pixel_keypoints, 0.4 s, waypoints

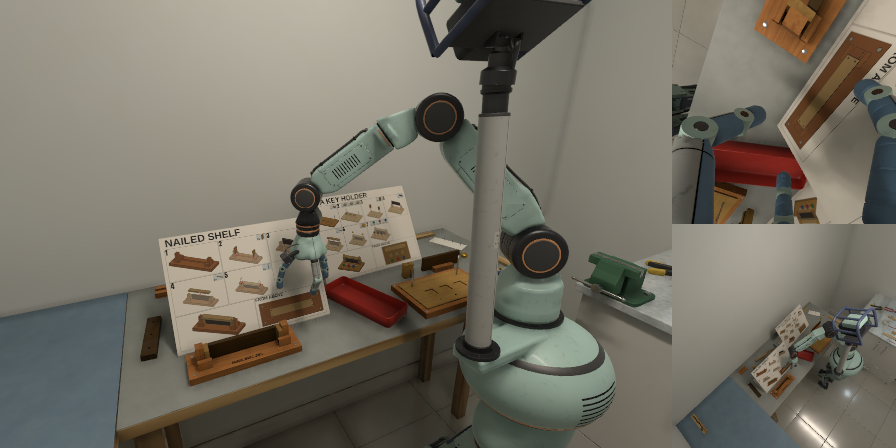R -73 164 978, -1 94 34, -46 -30 84, 106, tips 0 -28 147, 68 39 147, -67 39 147. Base. Camera 634, 0 -94 -35

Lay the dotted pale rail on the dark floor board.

R471528500482607496462573503t500500500i501500500m500500500 B504469500
